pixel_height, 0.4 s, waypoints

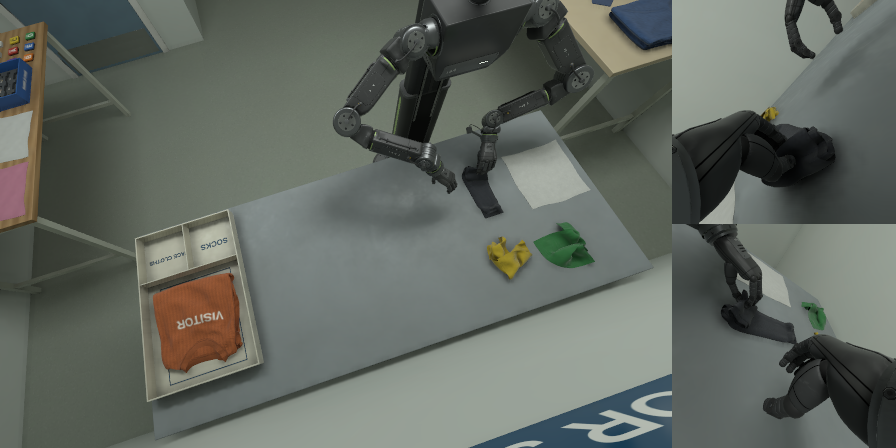R 342 1086 566, 0 100 0, 96 0 -30, 46, tips 13 11 104, 18 69 106, 3 68 105, -10 69 102, -23 71 92. L 521 1150 659, -5 93 -37, 12 37 92, 5, tips 13 -34 103, 17 -52 106, 4 -51 105, -10 -48 103, -23 -48 92. Base. Camera 1187, -6 93 35, 100 7 0

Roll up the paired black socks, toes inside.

R441183101500500500501t500500500m500500500r500500500l500500501 L477170037500500500495t503477488i500519493m500510496r500503500l500502500 B500500500
